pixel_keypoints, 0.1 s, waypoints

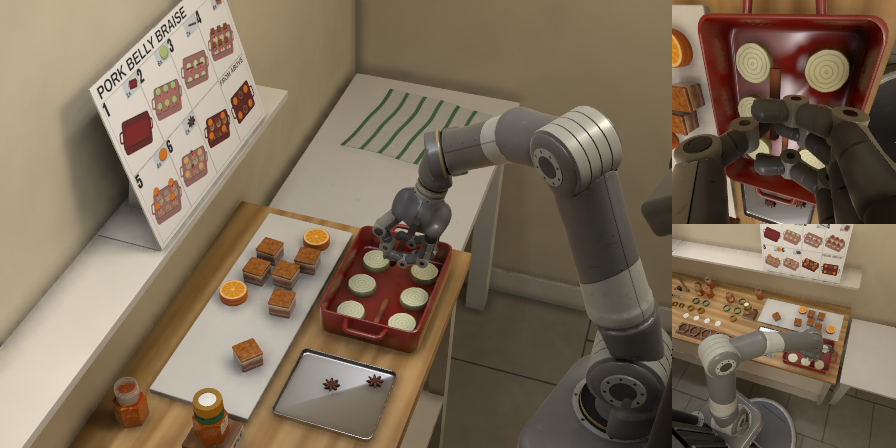R 132 63 1905, -23 68 69, 91 41 -9, 4, tips 0 -26 176, 30 -18 147, 0 1 170, -30 -18 147. Base. Camera 1376, -1 -76 -65

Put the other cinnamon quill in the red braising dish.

R586481506563540506572545506t500507498i500499500m500492495r500499500 B500500500
